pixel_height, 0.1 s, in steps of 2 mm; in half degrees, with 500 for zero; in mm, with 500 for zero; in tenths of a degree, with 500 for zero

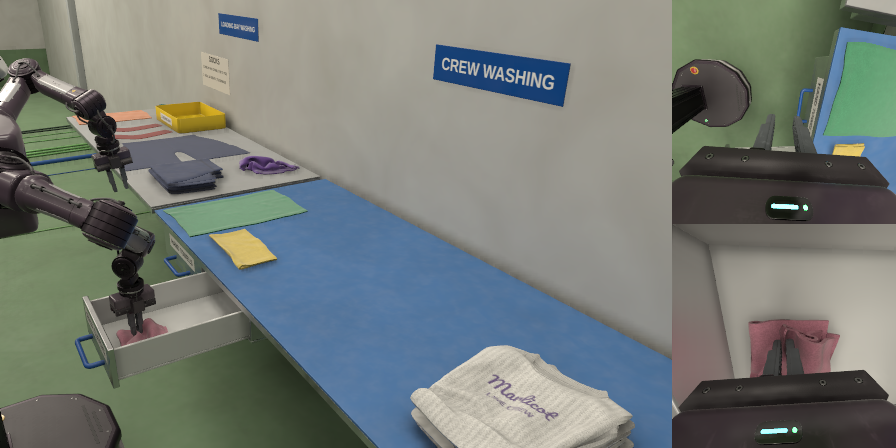R -541 913 1364, 0 100 0, 77 0 64, 6. L -697 637 1782, 12 99 8, 83 -14 54, 25. Base. Camera 1629, 1 39 92, 100 -2 0

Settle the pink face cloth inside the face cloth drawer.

R135327360501501499501 B500500500
